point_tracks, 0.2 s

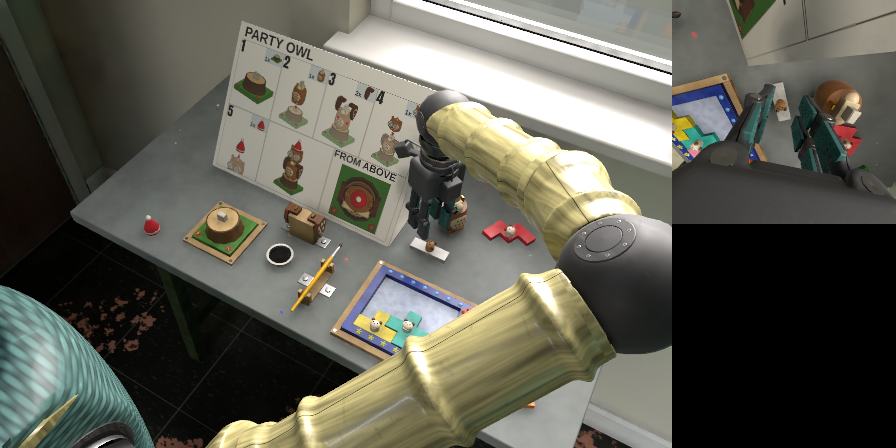R 168 -9 1125, 1 65 76, 87 -37 32, 34. Base. Camera 1709, 0 -65 -76
0: (436.2, 170.2, 1.035)
1: (415.9, 223.7, 1.117)
2: (440.8, 212.5, 1.134)
base: (0.000, 0.000, 0.000)

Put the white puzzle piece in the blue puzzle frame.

0: (438.1, 170.3, 1.036)
1: (416.6, 222.4, 1.120)
2: (443.5, 214.1, 1.133)
